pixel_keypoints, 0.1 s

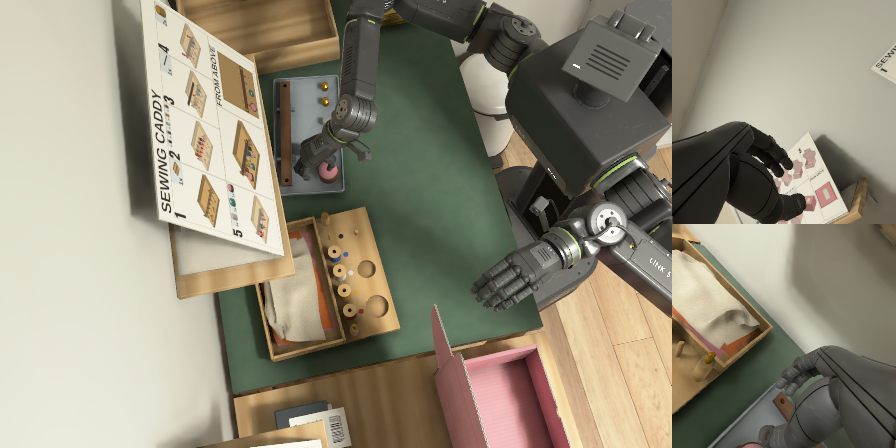R -40 -119 1486, 4 36 93, -95 31 -8, 39, tips 12 13 104, 19 65 106, 5 65 105, -9 33 56, -18 33 50. L 221 100 989, -69 62 38, 49 2 87, 26, tips 13 -20 104, 18 -59 105, 4 -59 105, -11 -60 102, -23 -61 92. Base. Camera 1458, -4 -36 -93

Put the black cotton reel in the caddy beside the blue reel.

R469354519488388517460397519t500500500i500500500m500500500r500500500l500500500 L709524500649596498640599502t500500500i500500500m500500500r500501499l500500500 B500500500
